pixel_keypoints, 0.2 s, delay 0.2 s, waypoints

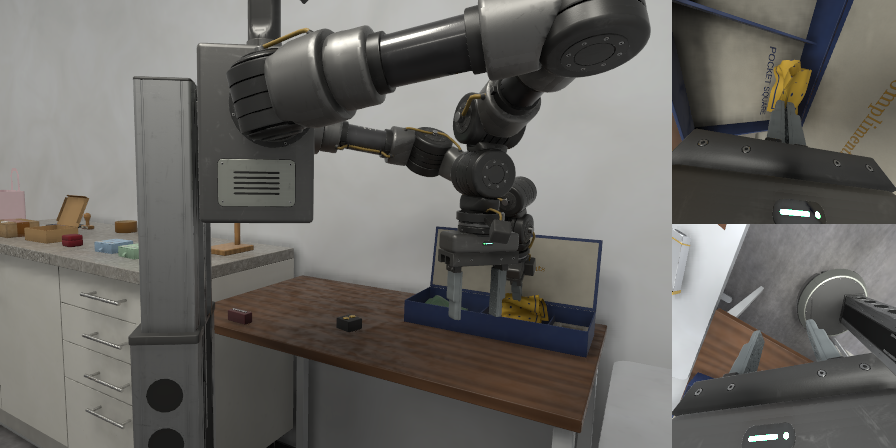R 215 132 759, -1 99 12, -96 2 -27, 60. L 471 182 1275, 22 85 48, 48 -53 70, 2. Base. Camera 420, 2 -99 -12

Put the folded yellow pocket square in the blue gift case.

R641511500660623500614628500 L672579477675633475674638478 B500500500
